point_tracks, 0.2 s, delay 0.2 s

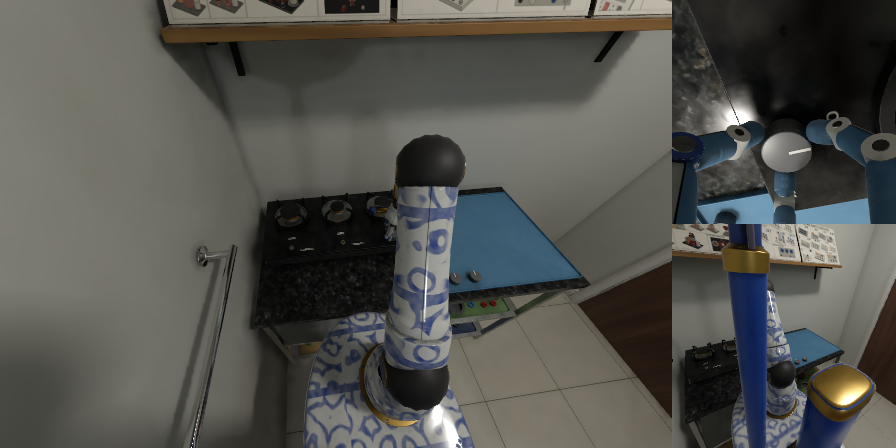R 213 37 835, 1 65 76, 61 -61 51, 40, tips 0 -27 145, 25 15 146, -24 15 146. Base. Camera 761, 0 -65 -76
0: (398.7, 210.6, 0.744)
1: (388.1, 238.0, 0.820)
2: (395.8, 227.8, 0.851)
3: (0.000, -0.027, 0.145)
4: (0.025, 0.015, 0.146)
5: (-0.024, 0.015, 0.146)
base: (0.000, 0.000, 0.000)

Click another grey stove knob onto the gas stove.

0: (411.4, 207.6, 0.712)
1: (398.6, 237.3, 0.786)
2: (407.4, 225.0, 0.822)
3: (0.000, -0.033, 0.147)
4: (0.028, 0.017, 0.147)
5: (-0.029, 0.017, 0.147)
